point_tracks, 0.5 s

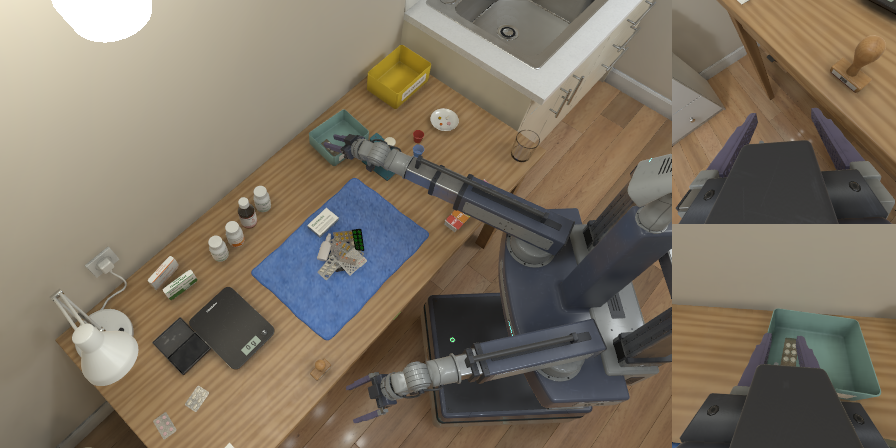R -13 -285 1945, -63 -28 73, 69 -63 36, 36. L 52 505 1587, -65 47 59, -21 -86 46, 80. Camera 1666, 0 -47 -88
0: (353.8, 146.5, 1.857)
1: (325.5, 145.0, 1.935)
2: (336.7, 135.7, 1.955)
10: (383.5, 389.7, 1.516)
11: (349.5, 384.8, 1.610)
12: (357.5, 420.8, 1.564)

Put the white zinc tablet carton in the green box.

0: (359.4, 158.9, 1.832)
1: (325.8, 175.4, 1.874)
2: (330.4, 154.8, 1.914)
10: (383.6, 389.7, 1.516)
11: (349.5, 384.8, 1.610)
12: (357.4, 420.7, 1.564)
